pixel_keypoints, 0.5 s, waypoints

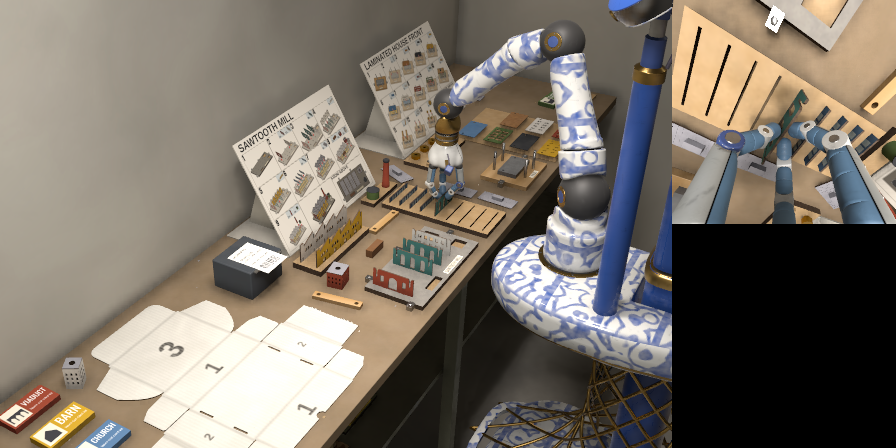R 278 -81 2269, 1 85 53, -85 -27 45, 10, tips 0 -13 147, 12 7 147, -11 7 147. Base. Camera 1180, -1 -85 -53

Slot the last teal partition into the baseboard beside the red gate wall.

R608392500609454502602452499t500505499i491494498m506496498 B500500500
